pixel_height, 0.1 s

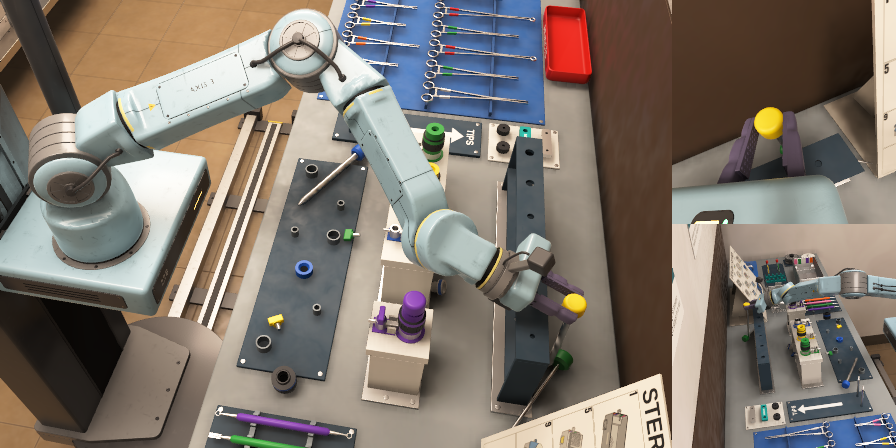R 305 741 454, 87 28 -40, -43 2 -90, 28. Base. Camera 917, 0 77 63, 100 0 0

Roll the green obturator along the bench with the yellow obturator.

R564305177499500495472 B500500500
